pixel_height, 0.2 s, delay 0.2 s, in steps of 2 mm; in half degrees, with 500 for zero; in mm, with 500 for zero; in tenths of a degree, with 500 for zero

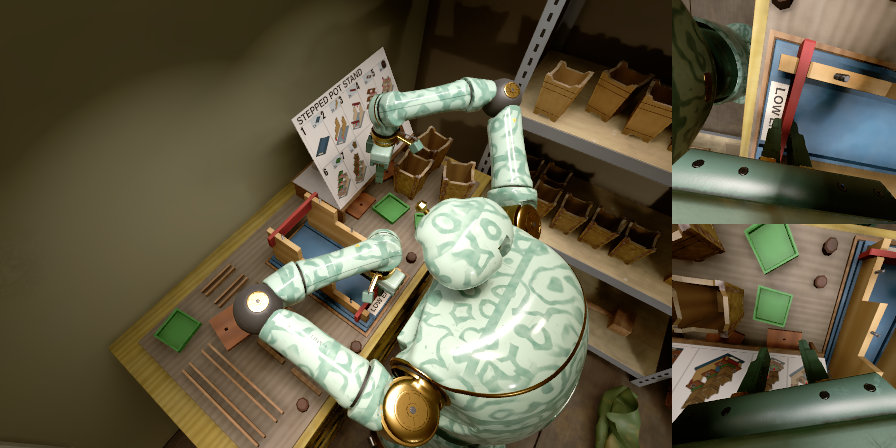R 104 735 688, 0 100 0, -30 0 -95, 41. L 84 877 398, 1 100 1, -79 0 61, 9. Base. Camera 1739, -2 82 57, 100 3 0

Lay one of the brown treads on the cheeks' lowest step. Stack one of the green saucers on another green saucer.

R380171502 L376289431499500501527 B500500500
